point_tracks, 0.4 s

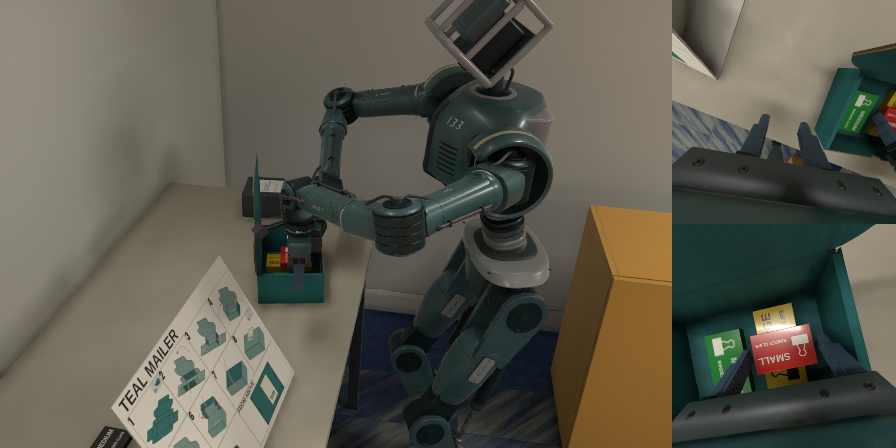R -111 75 1790, -44 79 44, -5 -50 86, 90. L -81 119 1512, -4 87 50, -6 -50 87, 40. Base. Camera 986, 3 -87 -49
0: (311.2, 215.1, 1.737)
1: (291.3, 264.1, 1.742)
2: (291.6, 240.9, 1.837)
10: (298.2, 230.1, 1.452)
11: (297.5, 270.2, 1.538)
12: (297.9, 286.0, 1.486)
base: (0.000, 0.000, 0.000)

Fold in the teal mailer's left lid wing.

0: (307.5, 189.3, 1.705)
1: (295.0, 241.6, 1.714)
2: (295.0, 219.3, 1.809)
10: (291.5, 238.2, 1.422)
11: (291.1, 268.6, 1.522)
12: (291.2, 280.7, 1.500)
